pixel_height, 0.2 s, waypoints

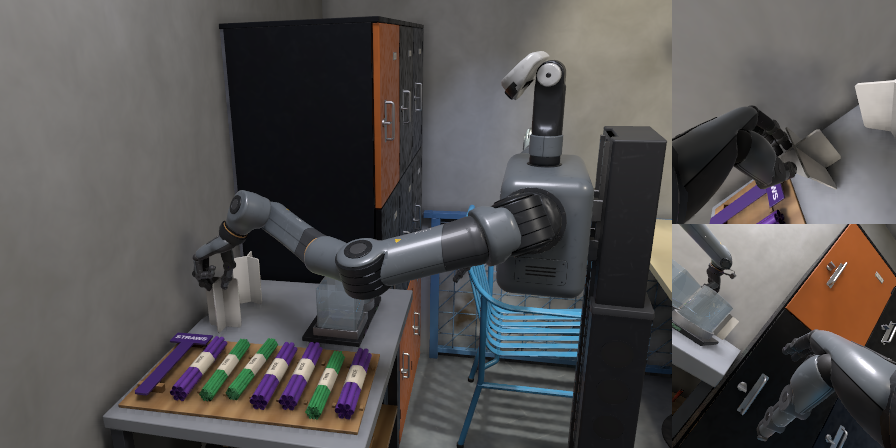R 285 601 1512, -75 62 24, -59 -78 20, 96, tips 17 -13 122, 29 106 123, 6 107 125, -18 107 121. L -304 536 1263, 0 100 0, 97 0 -24, 18, tips 17 -29 123, 25 -64 124, 6 -64 125, -13 -41 67. Base. Camera 663, -1 30 95, 100 4 0

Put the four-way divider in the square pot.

R443261062t500500500 L216282125500501501491t500496500i500504500m500506499r500500500 B500500500
